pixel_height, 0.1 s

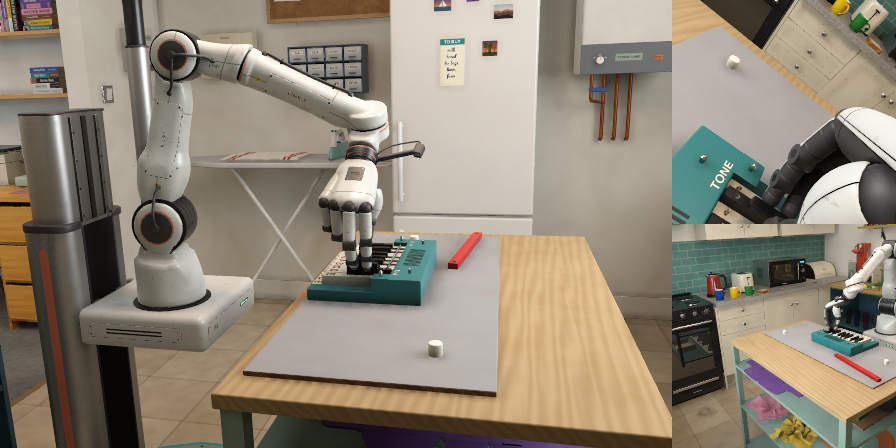R 39 351 1214, -3 100 -1, -26 -2 -96, 7, tips 22 52 177, 34 81 178, 9 81 178, -15 61 79, -31 60 72. Base. Camera 434, -1 22 97, 100 3 0

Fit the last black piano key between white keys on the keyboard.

R361258081500500500499t500499500i500501500m500501500r500500500l501500501 B500500500
